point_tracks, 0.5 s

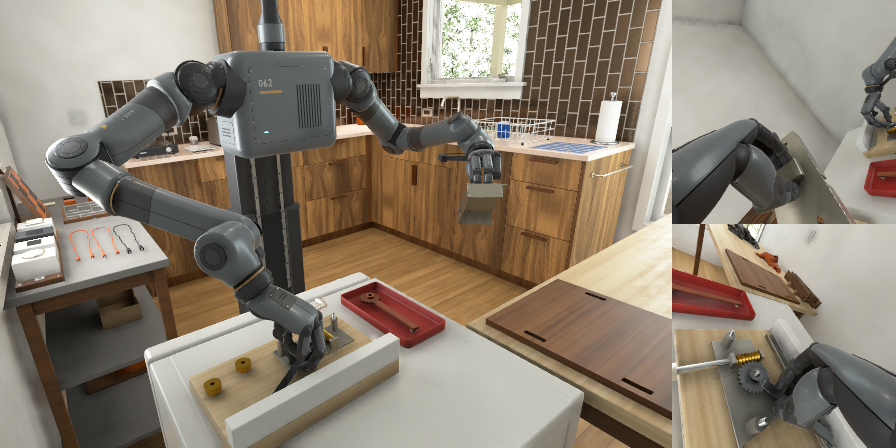R -57 221 675, 6 94 32, 95 5 -31, 9, tips 16 33 123, 25 59 124, 6 58 125, -14 42 56. L 319 -70 901, -9 92 -38, 15 39 91, 24, tips 17 -24 123, 25 -65 125, 6 -65 124, -14 -43 57. Camera 482, -4 -94 -33
0: (294.0, 292.0, 0.636)
1: (292.6, 355.1, 0.679)
2: (308.6, 357.7, 0.670)
3: (0.016, 0.033, 0.123)
4: (0.025, 0.059, 0.124)
5: (0.006, 0.058, 0.125)
6: (-0.014, 0.042, 0.056)
10: (476.8, 145.3, 0.946)
11: (477.6, 195.8, 0.921)
12: (481.0, 186.6, 0.881)
13: (0.017, -0.024, 0.123)
14: (0.025, -0.065, 0.125)
15: (0.006, -0.065, 0.124)
16: (-0.014, -0.043, 0.057)

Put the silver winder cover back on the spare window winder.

0: (292.9, 287.0, 0.632)
1: (289.7, 350.7, 0.676)
2: (309.6, 353.5, 0.666)
3: (0.017, 0.029, 0.124)
4: (0.025, 0.062, 0.125)
5: (0.006, 0.060, 0.125)
6: (-0.013, 0.042, 0.056)
10: (451.9, 154.4, 0.892)
11: (450.0, 208.7, 0.876)
12: (449.3, 204.6, 0.850)
13: (0.019, -0.049, 0.115)
14: (0.024, -0.054, 0.121)
15: (0.006, -0.052, 0.119)
16: (-0.013, -0.043, 0.057)
